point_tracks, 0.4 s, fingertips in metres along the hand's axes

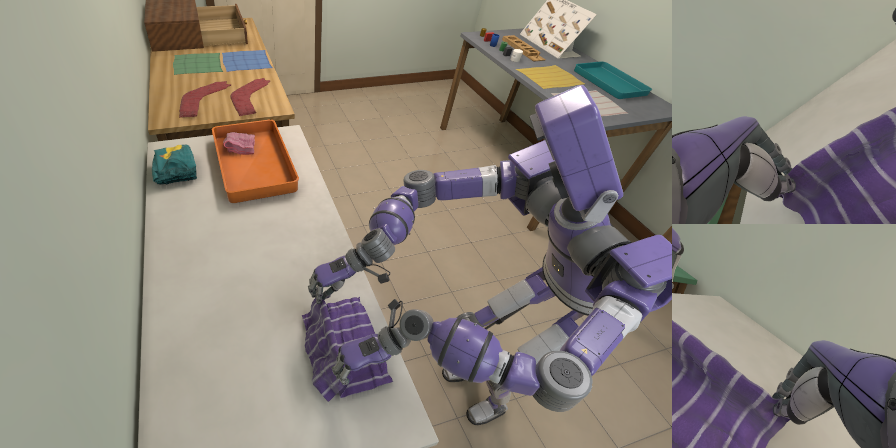R -44 204 1106, -34 72 60, -89 -4 -46, 0, tips 14 39 125, 21 51 126, 4 50 125, -12 48 122. L 17 352 967, -34 73 59, 89 4 46, 0, tips 15 -39 125, 21 -51 126, 4 -50 124, -13 -47 122. Base. Camera 1034, 5 -70 -71
0: (333.9, 268.4, 1.034)
1: (322.5, 296.7, 1.111)
2: (315.9, 297.0, 1.102)
3 thumb: (0.014, 0.039, 0.125)
4 index: (0.021, 0.051, 0.126)
5 middle: (0.004, 0.050, 0.125)
6 ring: (-0.012, 0.048, 0.122)
10: (360.8, 341.2, 0.896)
11: (345.7, 368.3, 0.972)
12: (338.5, 369.4, 0.962)
13 thumb: (0.015, -0.039, 0.125)
14 index: (0.021, -0.051, 0.126)
15 middle: (0.004, -0.050, 0.124)
16 ring: (-0.013, -0.047, 0.122)
base: (0.000, 0.000, 0.000)

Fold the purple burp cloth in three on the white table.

0: (337.8, 267.9, 1.039)
1: (325.3, 296.3, 1.114)
2: (318.8, 296.6, 1.105)
3 thumb: (0.019, 0.074, 0.106)
4 index: (0.019, 0.029, 0.115)
5 middle: (0.005, 0.040, 0.119)
10: (365.3, 340.7, 0.900)
11: (348.9, 367.7, 0.975)
12: (341.8, 368.7, 0.965)
13 thumb: (0.020, -0.073, 0.106)
14 index: (0.018, -0.029, 0.115)
15 middle: (0.005, -0.043, 0.120)
